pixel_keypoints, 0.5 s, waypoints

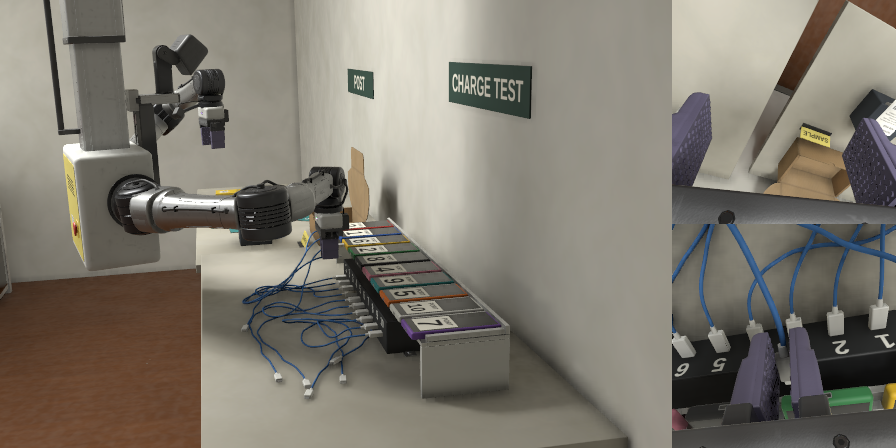R -15 69 1845, 3 97 23, -17 -22 96, 12. L -357 -237 2229, 3 97 23, -41 -19 89, 94. Base. Camera 613, -3 -97 -23

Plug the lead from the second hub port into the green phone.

R501468515503541519502538512 L374315500
